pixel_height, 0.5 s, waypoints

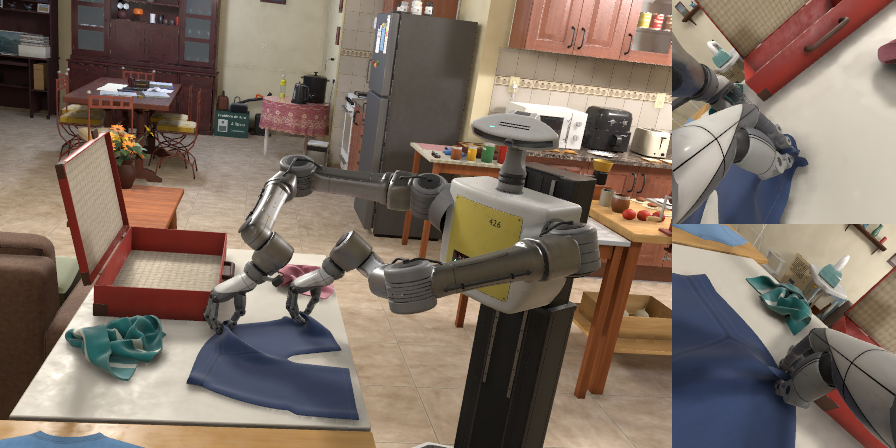R -199 746 1470, -4 100 -1, -96 -4 -28, 2, tips 18 45 131, 24 63 134, 6 64 134, -11 61 131. L -8 738 1574, 0 100 0, 99 0 11, 0, tips 18 -47 133, 26 -61 137, 6 -59 136, -12 -53 132. Base. Camera 762, 3 29 96, 99 -11 0

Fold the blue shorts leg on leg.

R224321035503501500498t500511496i499493498m500496499r500500500 L303304056504500501500t501484493i497514495m500506497r500499500 B500500500
